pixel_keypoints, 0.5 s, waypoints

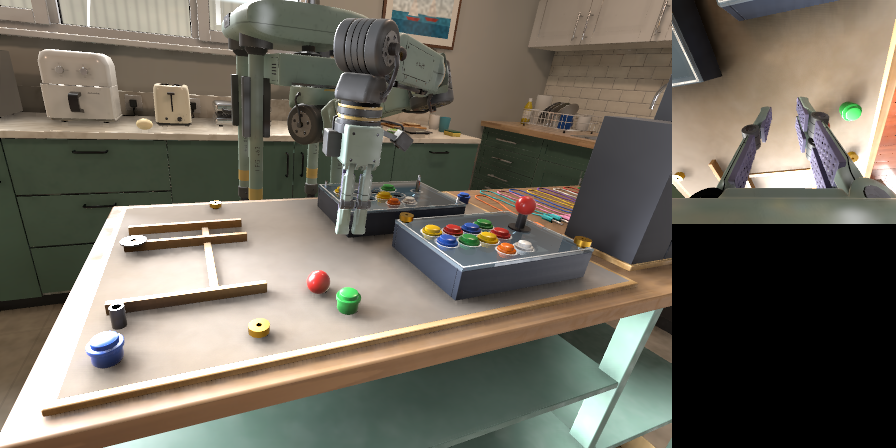R 19 -11 580, -9 92 39, 21 40 -89, 31. Base. Camera 305, 8 -92 -38

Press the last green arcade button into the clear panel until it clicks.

R523436292508553316518582299 B500500500
